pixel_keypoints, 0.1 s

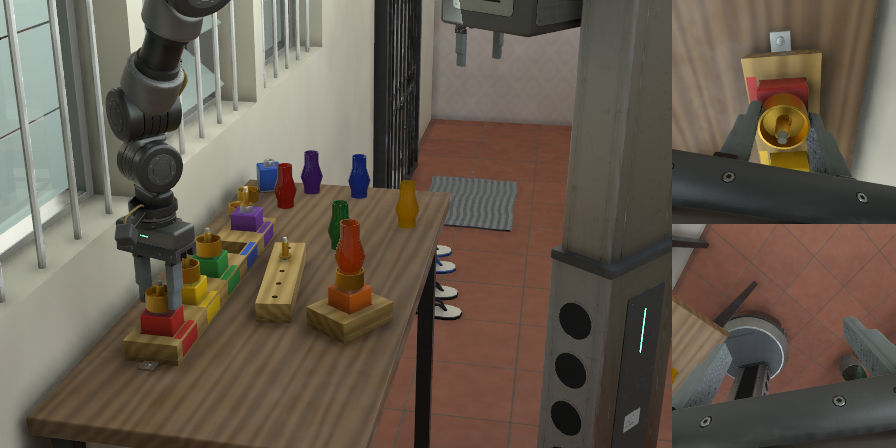R 324 -377 2173, 1 93 37, 76 -25 61, 110. L -261 108 1428, 0 93 37, -87 -18 46, 43. Base. Camera 1511, -1 -93 -37

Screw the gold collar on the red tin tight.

R644170500 L319495500318597505332618495
